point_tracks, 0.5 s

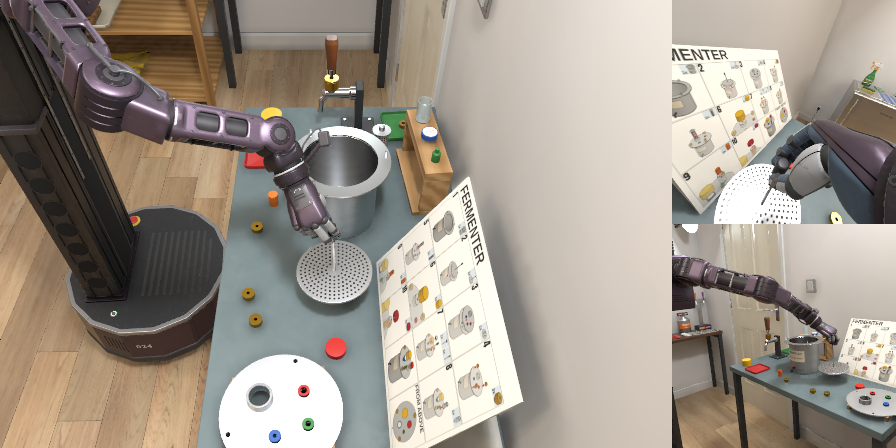R -7 13 1013, 41 53 74, 19 75 -64, 8, tips 12 25 104, 20 45 105, 6 48 105, -8 35 48, -18 34 43. Base. Camera 1722, 1 -65 -76
0: (301.3, 192.5, 0.924)
1: (329.9, 224.3, 1.022)
2: (332.7, 236.1, 1.004)
3: (0.012, 0.025, 0.104)
4: (0.020, 0.045, 0.105)
5: (0.006, 0.048, 0.105)
6: (-0.008, 0.035, 0.048)
7: (-0.018, 0.034, 0.043)
base: (0.000, 0.000, 0.000)

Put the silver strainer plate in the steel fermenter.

0: (300.3, 173.5, 0.890)
1: (330.3, 209.9, 0.985)
2: (332.4, 218.2, 0.973)
3: (0.013, 0.041, 0.099)
4: (0.018, 0.040, 0.103)
5: (0.005, 0.038, 0.101)
6: (-0.009, 0.036, 0.047)
